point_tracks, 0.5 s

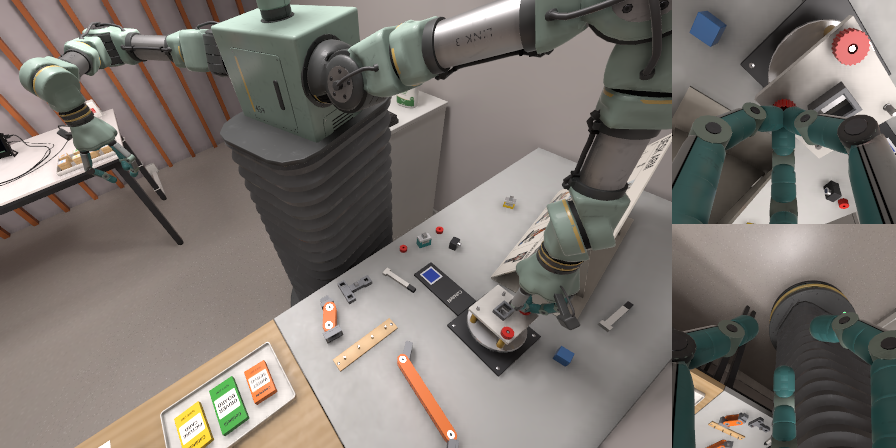R -572 -140 815, 14 68 72, 66 -61 44, 44, tips 0 -30 146, 26 15 146, -26 15 146. L 383 162 603, 15 68 71, -92 36 -16, 0, tips 0 6 144, 6 -4 144, -6 -4 144. Base. Camera 725, -14 -68 -72
0: (89.9, 130.9, 0.729)
1: (110.5, 177.4, 0.801)
2: (133.6, 164.7, 0.829)
3: (0.000, -0.030, 0.146)
4: (0.026, 0.015, 0.146)
5: (-0.026, 0.015, 0.146)
10: (549.1, 269.8, 0.518)
11: (523.4, 306.4, 0.602)
12: (531.6, 302.3, 0.605)
13: (0.000, 0.006, 0.144)
14: (0.006, -0.004, 0.144)
15: (-0.006, -0.004, 0.144)
base: (0.000, 0.000, 0.000)

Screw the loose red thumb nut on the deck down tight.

0: (90.1, 130.7, 0.728)
1: (110.6, 177.2, 0.801)
2: (133.8, 164.6, 0.829)
3: (0.000, -0.031, 0.146)
10: (550.6, 267.1, 0.514)
11: (526.5, 306.5, 0.595)
12: (530.0, 297.4, 0.607)
13: (0.000, 0.011, 0.146)
14: (0.009, -0.005, 0.146)
15: (-0.009, -0.005, 0.146)
